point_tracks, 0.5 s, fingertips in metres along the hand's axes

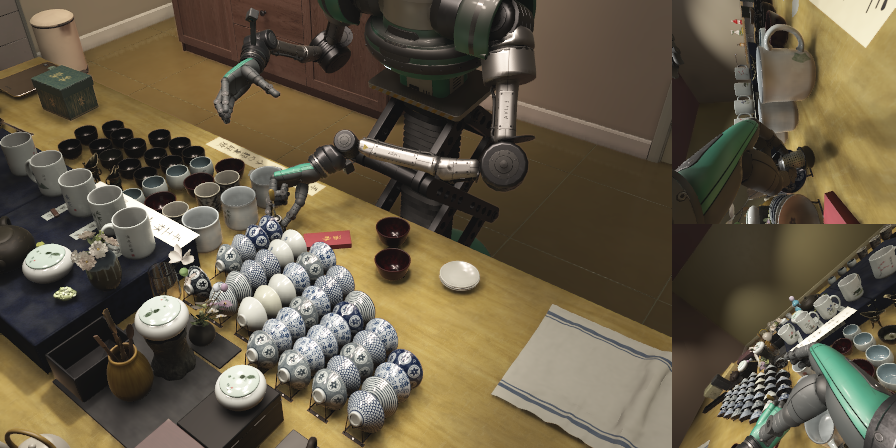R -187 -267 1437, 45 71 -54, -89 37 -26, 96, tips 15 -12 123, 21 106 124, 4 106 125, -13 107 122, -28 104 102. L -126 -11 1436, -31 94 -11, 91 26 -32, 10, tips 16 -30 124, 15 -66 125, 6 -45 63, -11 -43 56, -22 -42 51. Camera 920, -3 -79 -62
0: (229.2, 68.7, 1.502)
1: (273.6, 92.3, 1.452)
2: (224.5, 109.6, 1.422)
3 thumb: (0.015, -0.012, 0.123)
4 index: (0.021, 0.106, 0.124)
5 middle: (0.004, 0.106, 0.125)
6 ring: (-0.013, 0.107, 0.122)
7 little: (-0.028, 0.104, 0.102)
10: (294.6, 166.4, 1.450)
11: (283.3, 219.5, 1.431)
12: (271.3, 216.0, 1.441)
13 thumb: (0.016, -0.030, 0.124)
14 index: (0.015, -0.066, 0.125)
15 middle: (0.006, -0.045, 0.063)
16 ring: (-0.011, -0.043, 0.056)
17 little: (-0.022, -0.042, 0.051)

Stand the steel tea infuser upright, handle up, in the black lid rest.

0: (229.3, 68.7, 1.502)
1: (273.6, 92.3, 1.452)
2: (224.6, 109.6, 1.422)
10: (298.2, 170.2, 1.470)
11: (282.8, 220.3, 1.440)
12: (274.8, 218.0, 1.447)
13 thumb: (0.016, -0.040, 0.121)
14 index: (0.017, -0.055, 0.122)
15 middle: (0.006, -0.044, 0.063)
17 little: (-0.021, -0.041, 0.051)
